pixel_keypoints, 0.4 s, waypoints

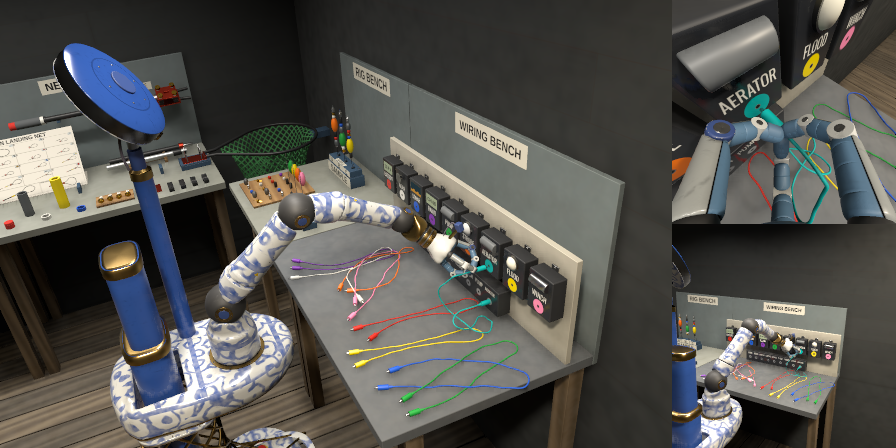R 391 132 1627, 82 58 -3, -55 75 -37, 1, tips 0 -9 130, 8 1 134, -8 1 134. Base. Camera 1930, -10 -87 -49

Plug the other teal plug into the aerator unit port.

R605531502642561503637573501t500509494i479492482m521492482
